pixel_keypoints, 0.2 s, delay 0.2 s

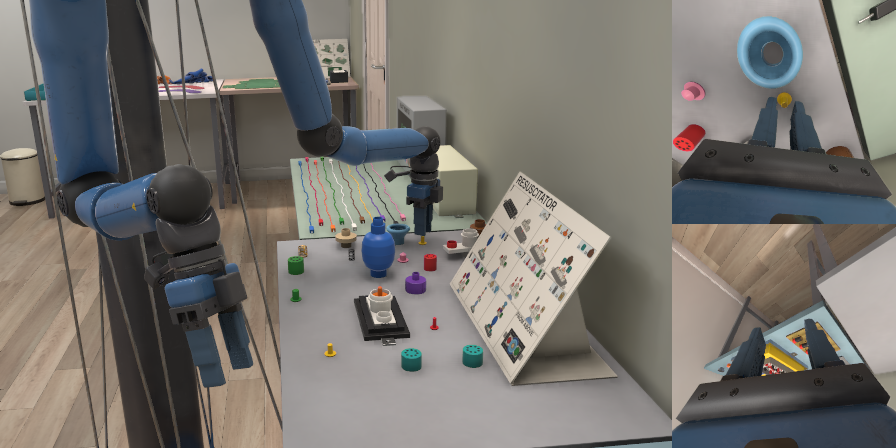R -136 179 850, 25 97 6, 42 -16 89, 52. L 220 12 1720, 2 94 33, 55 -29 78, 21. Base. Camera 623, -3 -94 -33

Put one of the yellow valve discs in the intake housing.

R366575500374728500407697500 L586447503589511503582519503 B500500500
